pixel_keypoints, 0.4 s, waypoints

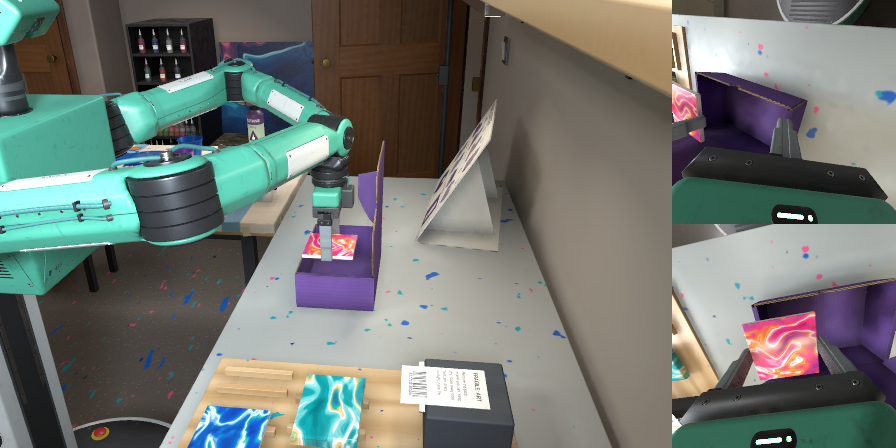R -10 35 1068, 2 91 41, 13 -40 91, 94. L -21 -11 1260, -4 100 -6, 11 6 99, 0. Base. Camera 598, -2 -91 -41

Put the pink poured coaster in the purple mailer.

R503455571501554579507522559 L492417502490496505489494500 B500500500
